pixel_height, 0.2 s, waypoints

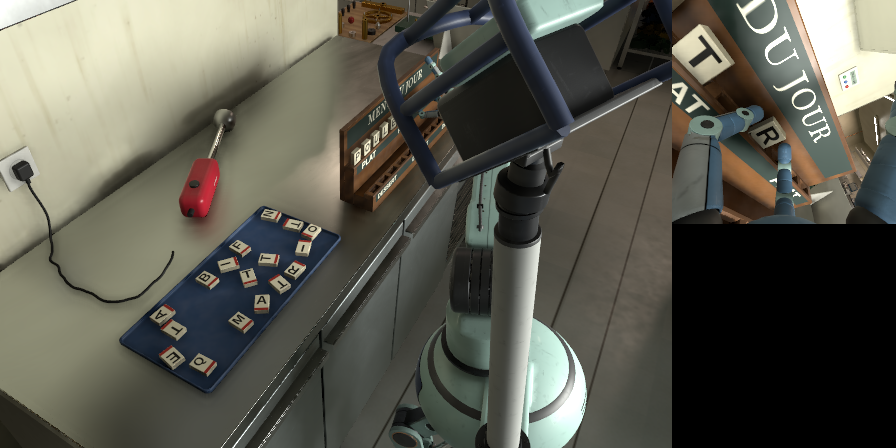R 237 811 1499, -81 -2 58, 51 -52 69, 106, tips 0 -35 146, 98 57 127, -31 19 147. Base. Camera 971, -1 66 75, 100 1 0

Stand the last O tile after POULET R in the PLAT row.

R418093161500500500494t500504500i500500500m503498500
